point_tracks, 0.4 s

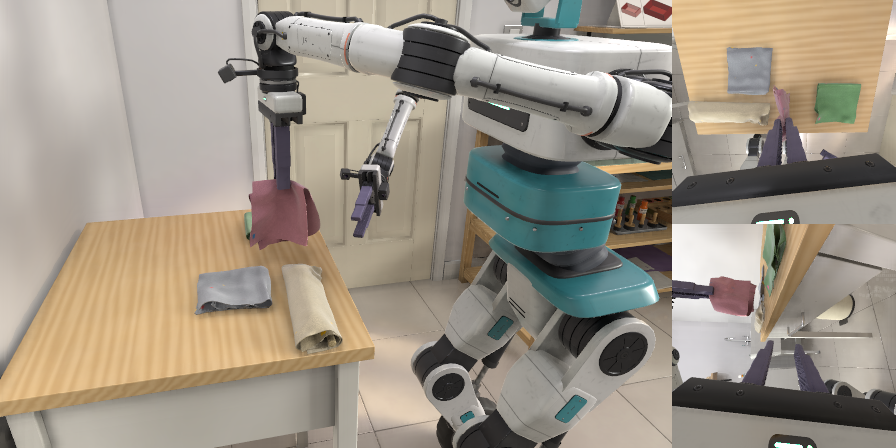R 52 1 1155, -27 62 -74, 13 78 61, 39. L -100 -80 910, -1 91 41, -35 -39 85, 8. Base. Camera 1270, 0 -91 -41
0: (368.3, 194.2, 1.244)
1: (355.9, 213.7, 1.137)
2: (358.4, 233.3, 1.173)
10: (278.5, 115.2, 0.861)
11: (279.1, 177.7, 0.922)
12: (283.1, 182.4, 0.898)
base: (0.000, 0.000, 0.000)

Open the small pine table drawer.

0: (366.1, 224.8, 1.230)
1: (351.9, 241.8, 1.119)
2: (356.0, 262.8, 1.149)
10: (278.5, 115.2, 0.861)
11: (279.3, 177.8, 0.922)
12: (283.0, 182.3, 0.899)
